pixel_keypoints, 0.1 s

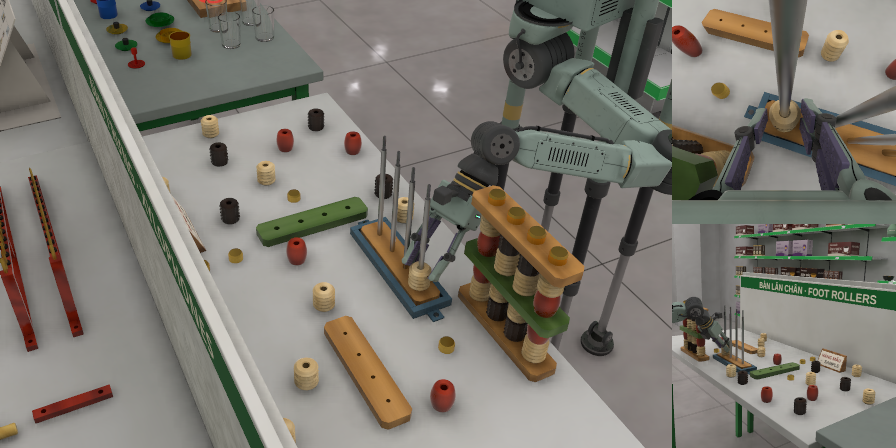R 160 72 1394, -47 87 16, -68 -47 56, 42. Base. Camera 1021, 0 -77 -64

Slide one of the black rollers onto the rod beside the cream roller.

R630450503610550503584525503 B500500500
